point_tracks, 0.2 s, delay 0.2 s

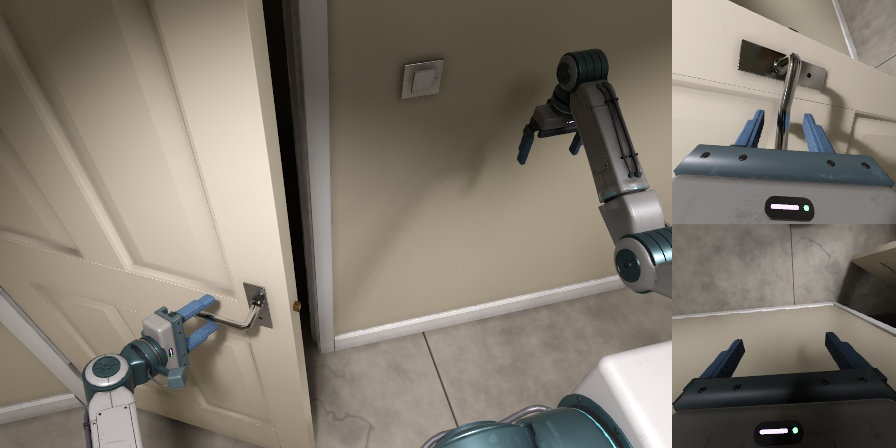R 452 -151 1160, 1 62 78, -97 18 -13, 110. L -233 166 1000, 58 -39 71, -1 87 49, 52. Camera 1903, -1 -62 -78
0: (565.8, 107.5, 1.066)
1: (575.5, 146.8, 1.169)
2: (519.1, 157.0, 1.152)
10: (154.0, 350.2, 0.914)
11: (209.6, 328.7, 1.017)
12: (205.5, 297.7, 0.982)

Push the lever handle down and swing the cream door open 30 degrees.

0: (565.6, 107.6, 1.066)
1: (575.3, 146.9, 1.169)
2: (518.9, 157.0, 1.151)
10: (143.8, 356.7, 0.901)
11: (202.5, 343.3, 1.014)
12: (195.6, 293.7, 0.958)
